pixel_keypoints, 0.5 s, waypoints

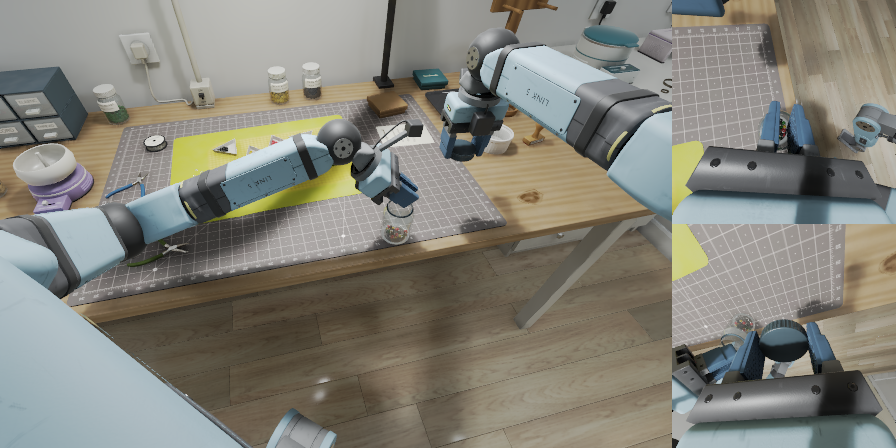R 246 -150 663, 0 66 75, 99 -8 8, 53. L 137 -57 653, 76 47 44, -9 75 -65, 13. Camera 576, 0 -66 -75

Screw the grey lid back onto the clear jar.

R643296500609386500639382499 L491419495551479450546428507
